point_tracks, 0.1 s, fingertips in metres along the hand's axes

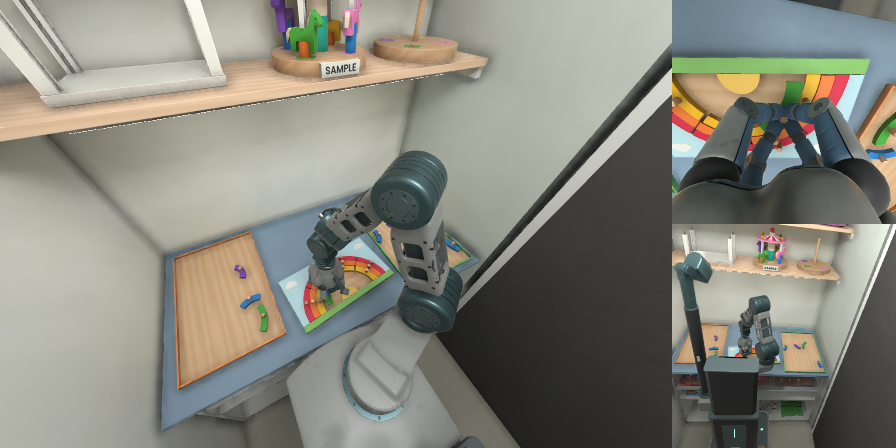R -31 222 772, 0 69 73, -99 -13 12, 7, tips 0 -13 157, 13 0 157, 0 13 157, -13 0 157. Base. Camera 788, 0 -69 -73
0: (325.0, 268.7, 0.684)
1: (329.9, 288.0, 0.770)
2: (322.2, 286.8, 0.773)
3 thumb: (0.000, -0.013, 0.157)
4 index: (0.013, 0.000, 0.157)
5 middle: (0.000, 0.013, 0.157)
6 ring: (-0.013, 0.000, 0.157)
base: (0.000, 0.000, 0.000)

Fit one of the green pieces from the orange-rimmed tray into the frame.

0: (325.0, 269.7, 0.688)
1: (329.0, 288.6, 0.775)
2: (323.3, 287.8, 0.777)
3 thumb: (0.000, -0.004, 0.153)
4 index: (-0.001, 0.000, 0.150)
5 middle: (0.000, 0.000, 0.149)
6 ring: (0.002, 0.000, 0.148)
